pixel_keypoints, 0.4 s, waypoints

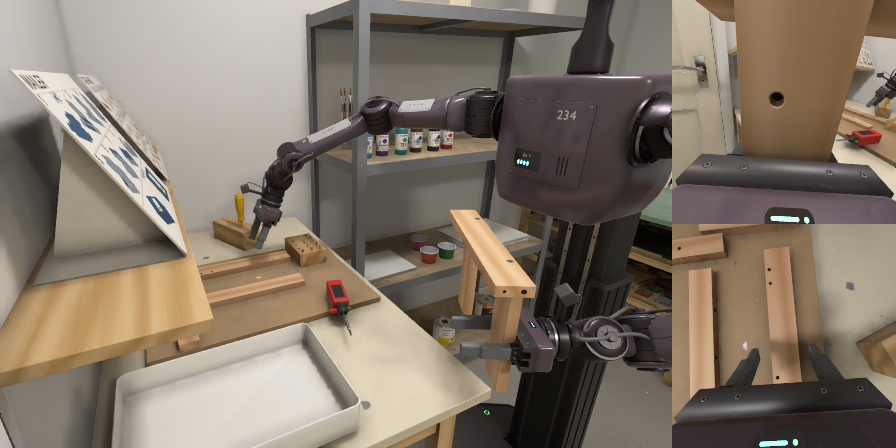R -250 51 1190, -37 91 16, -43 -32 84, 70. L 209 184 629, -100 0 9, 9 -36 93, 59. Base. Camera 574, -1 -93 -36

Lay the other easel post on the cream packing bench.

R431498514421558514414541513 L700666499621644492630685508 B500500500
